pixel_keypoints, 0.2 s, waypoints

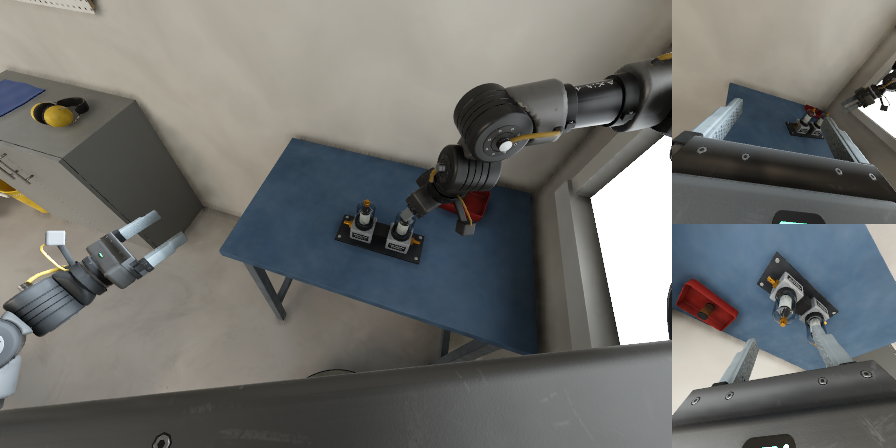R 193 -41 646, -5 22 97, -84 52 -17, 76. L -340 7 564, 63 -60 49, 76 36 -54, 110. Camera 755, 0 -56 -83

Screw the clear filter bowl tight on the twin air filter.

R606446494600455495568489496 L268565501345523501316487501
